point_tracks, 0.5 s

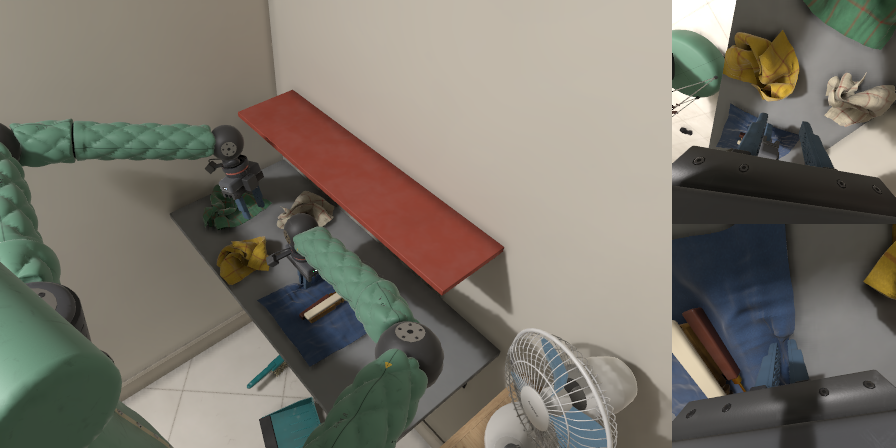R -85 160 1438, 0 69 73, -60 -58 55, 12. L -225 -42 1413, 23 77 59, 59 -60 55, 45. Base. Camera 1164, 0 -69 -72
0: (302.2, 252.7, 1.351)
1: (307.6, 284.4, 1.429)
2: (301.0, 276.9, 1.447)
10: (237.3, 171.1, 1.342)
11: (260.3, 200.9, 1.430)
12: (244.3, 214.7, 1.395)
base: (0.000, 0.000, 0.000)

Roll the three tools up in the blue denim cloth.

0: (302.4, 253.5, 1.353)
1: (307.3, 284.7, 1.432)
2: (301.5, 278.1, 1.448)
10: (237.4, 171.2, 1.342)
11: (260.4, 200.9, 1.431)
12: (244.4, 214.7, 1.395)
